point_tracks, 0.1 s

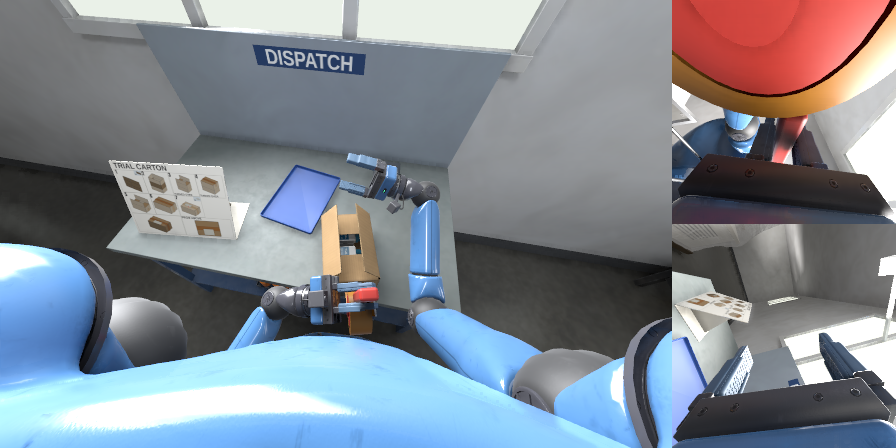R 32 -139 610, -96 -26 -4, 17 -50 -85, 94. L 66 142 443, 91 -19 -37, -6 -94 34, 26. Base. Camera 824, 0 -53 -84
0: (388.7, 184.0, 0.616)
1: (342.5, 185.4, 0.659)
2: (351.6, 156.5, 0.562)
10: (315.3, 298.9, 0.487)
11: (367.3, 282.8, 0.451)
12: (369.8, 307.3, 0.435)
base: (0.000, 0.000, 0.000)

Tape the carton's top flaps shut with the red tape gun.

0: (387.4, 188.4, 0.631)
1: (342.3, 189.6, 0.675)
2: (351.1, 162.2, 0.578)
10: (315.9, 300.9, 0.503)
11: (366.8, 292.1, 0.462)
12: (367.9, 302.4, 0.455)
